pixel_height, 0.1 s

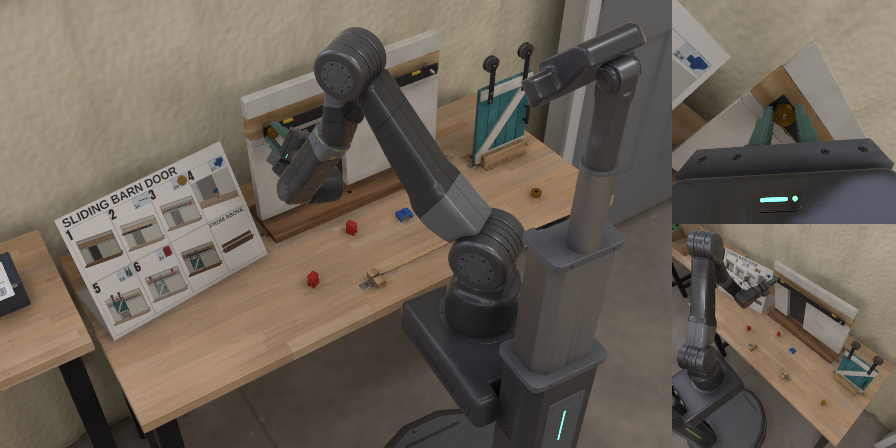R -193 1130 1555, -51 0 86, 44 -86 27, 27. Base. Camera 1430, -3 67 74, 100 4 0

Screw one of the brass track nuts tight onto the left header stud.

R273132299498500505490 B500500500
